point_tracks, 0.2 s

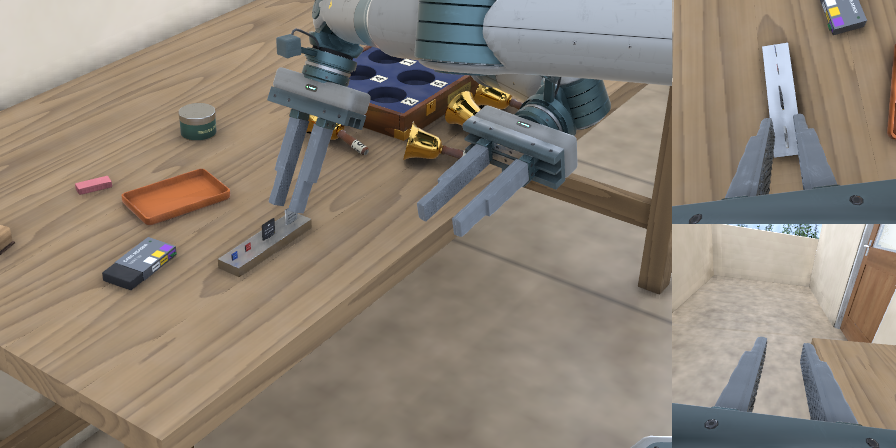R 121 -11 1239, -66 57 -49, -73 -35 59, 38. L -64 -32 1499, -29 95 11, -80 -31 51, 22. Camera 808, -1 -85 -52
0: (508.2, 154.7, 1.297)
1: (465.3, 222.4, 1.222)
2: (423.9, 204.2, 1.256)
10: (313.4, 112.8, 1.485)
11: (275.1, 194.2, 1.510)
12: (299.8, 203.7, 1.488)

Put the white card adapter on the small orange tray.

0: (508.3, 154.6, 1.297)
1: (465.5, 222.4, 1.222)
2: (424.0, 204.1, 1.256)
10: (314.4, 115.5, 1.488)
11: (276.1, 196.7, 1.513)
12: (300.7, 206.2, 1.491)
